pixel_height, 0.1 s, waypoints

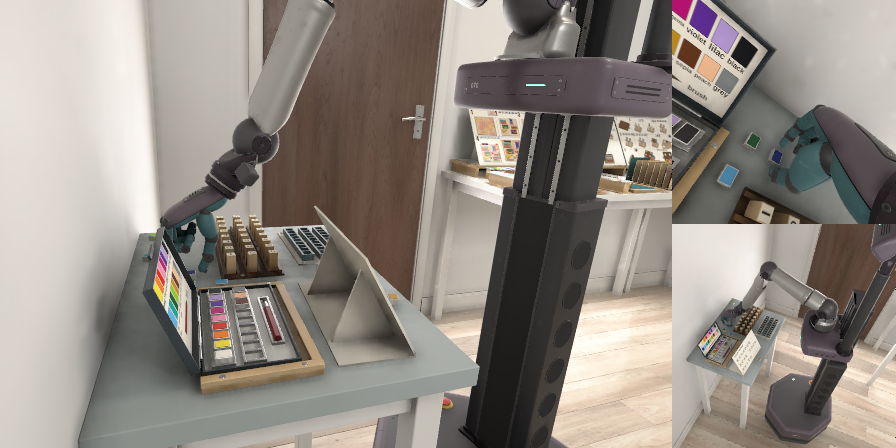R -231 278 661, 0 100 0, -94 0 -33, 16, tips 15 25 124, 15 68 126, 7 43 74, -10 40 66, -21 39 59. Base. Camera 300, 2 28 96, 100 -5 0

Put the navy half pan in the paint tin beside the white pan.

R188268017500501500500t500500500i501500500m500500500r500500500l500500500 B500500500
